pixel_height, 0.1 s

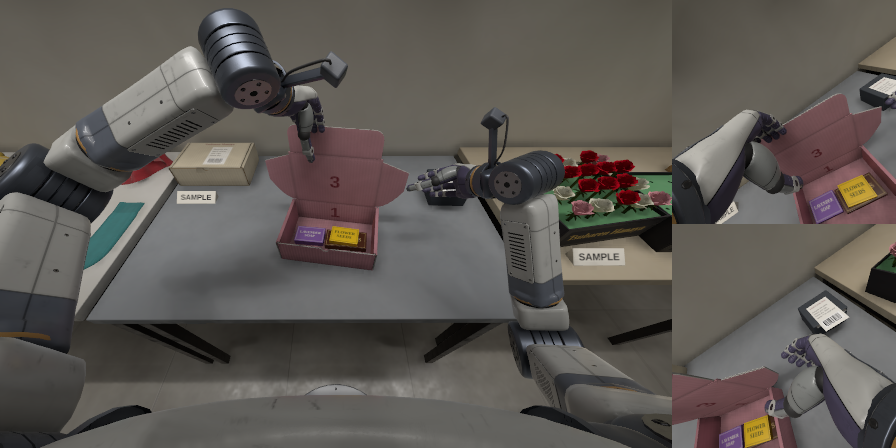R 201 361 436, -76 56 32, 57 35 75, 71, tips 15 4 125, 21 90 126, 4 90 125, -12 90 122, -28 92 108. L -44 249 436, 17 97 16, -14 18 -97, 71, tips 15 -4 125, 21 -90 126, 4 -90 125, -12 -90 121, -28 -92 108. Base. Head 0 50. Camera 561, 0 76 65, 100 0 0

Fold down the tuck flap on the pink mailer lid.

R418182199500500500501t500500500i500500500m500501500r500500500l500500500 L317120338502500497501t500500500i500500500m500499500r500500500l500500500 B500500500 E499500
